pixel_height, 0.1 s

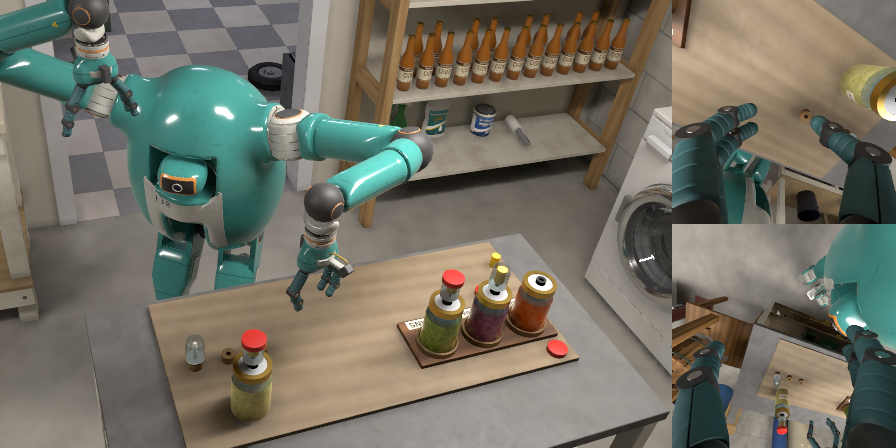R -394 863 1351, 0 100 0, 70 0 71, 126, tips 0 -75 146, 12 74 147, -12 74 147. L 64 1063 1087, 0 100 0, -70 0 -72, 57, tips 0 38 145, 12 -36 146, -12 -36 146. Base. Camera 1259, 7 63 78, 99 -10 0

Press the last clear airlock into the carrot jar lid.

R099117396 L286303179500500500501t500500500i500499500m500500500 B500500500
